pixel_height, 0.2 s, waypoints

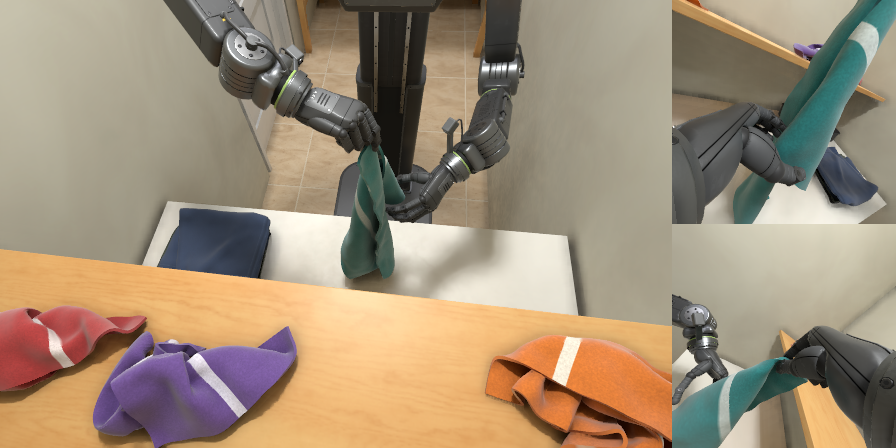R 3 461 373, 39 91 -17, 83 -42 -36, 0, tips 13 45 103, 13 55 105, 5 38 53, -8 36 47, -18 35 43. L 57 662 405, -90 42 14, 15 0 99, 54, tips 13 -6 104, 17 -73 106, 4 -73 105, -10 -73 102, -23 -75 92. Base. Camera 977, -8 88 46, 100 9 0

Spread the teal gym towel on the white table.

R364145516t507536473i508461477m500500500r500499500l500500500 L393195315500500500492t500495500i500503500m500505500r500505500l500505500 B500500500
